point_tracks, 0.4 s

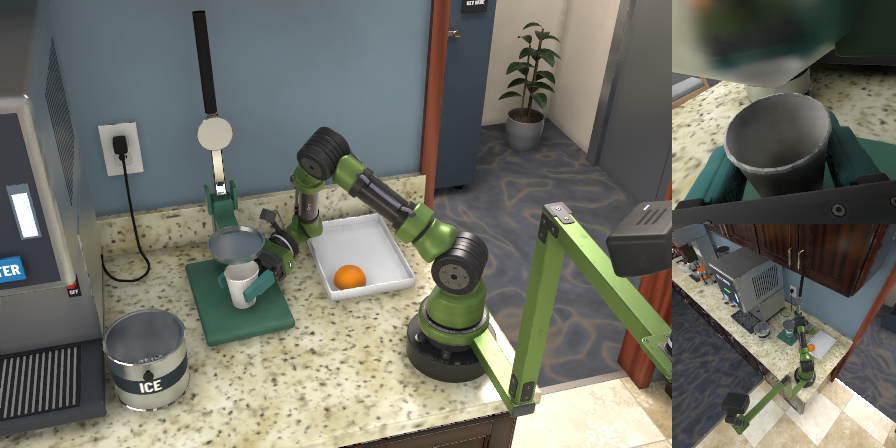R -199 126 1516, -63 57 -53, -77 -36 53, 61. Camera 1040, 0 -82 -57
0: (276.0, 250.3, 1.579)
1: (250.3, 294.1, 1.494)
2: (221.8, 277.6, 1.537)

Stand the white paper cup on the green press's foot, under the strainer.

0: (274.3, 251.8, 1.580)
1: (252.8, 298.6, 1.489)
2: (215.4, 276.2, 1.546)
